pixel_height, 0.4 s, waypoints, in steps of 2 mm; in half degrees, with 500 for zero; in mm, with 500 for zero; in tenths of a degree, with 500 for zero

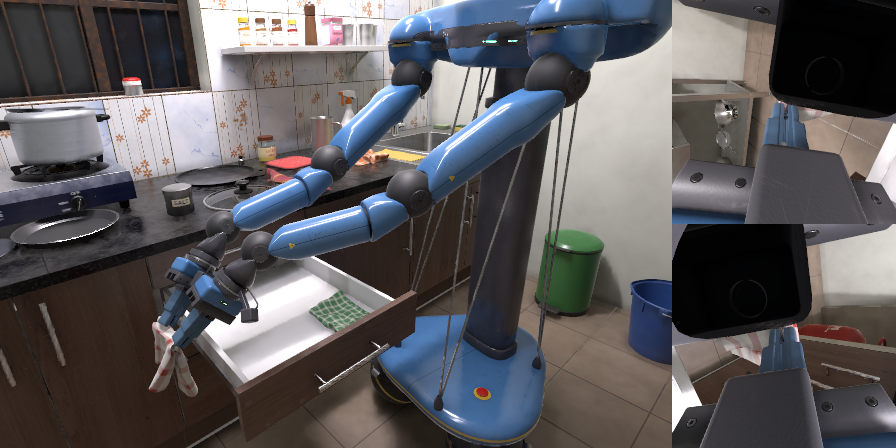R -361 474 681, -43 65 -63, -50 -75 -43, 3. L -312 474 622, -69 65 -32, 51 75 43, 2. Base. Camera 1182, -1 37 93, 100 4 0

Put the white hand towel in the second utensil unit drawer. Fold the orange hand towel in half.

R170329342500500500503 L183347342500500500499 B500500500
